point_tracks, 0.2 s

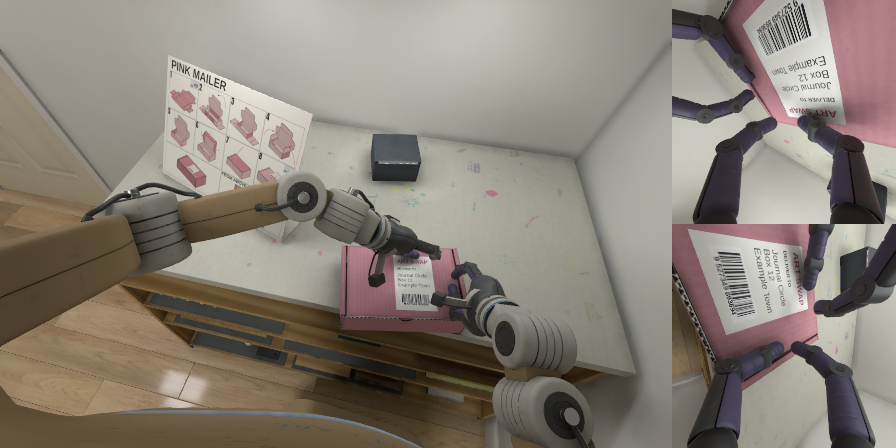R 223 114 626, -3 -11 99, 24 -97 -10, 7, tips 0 -8 143, 0 16 147. L 172 60 647, 70 31 65, -69 2 73, 23, tips 0 24 147, 0 -16 147. Base. Head 16 53. Camera 653, 0 -60 -80
0: (483.9, 306.3, 0.507)
1: (451.4, 290.3, 0.627)
2: (455.3, 276.7, 0.625)
3: (0.000, -0.008, 0.143)
4: (0.000, 0.016, 0.147)
10: (386.5, 236.6, 0.569)
11: (413.5, 253.4, 0.663)
12: (433.0, 254.6, 0.631)
13: (0.000, 0.024, 0.147)
14: (0.000, -0.016, 0.147)
base: (0.000, 0.000, 0.000)
head: (0.278, 0.927)

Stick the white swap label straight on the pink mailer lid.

0: (481.6, 307.0, 0.513)
1: (448.2, 296.6, 0.635)
2: (455.3, 272.2, 0.630)
3: (0.000, -0.030, 0.150)
10: (382.4, 255.9, 0.561)
11: (408.0, 272.4, 0.657)
12: (432.0, 274.8, 0.619)
13: (0.000, 0.033, 0.149)
head: (0.276, 0.926)
